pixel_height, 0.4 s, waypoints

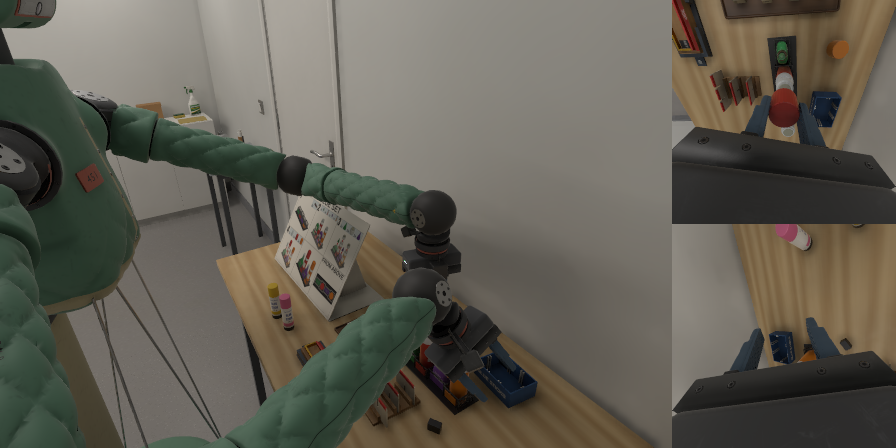R 227 547 500, 59 81 -4, -75 53 -40, 60. L 168 548 725, 1 100 0, 98 -1 20, 36. Base. Camera 756, -3 44 90, 100 7 0

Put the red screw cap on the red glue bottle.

R492378208500500500500 L429300203492500498490 B500500500
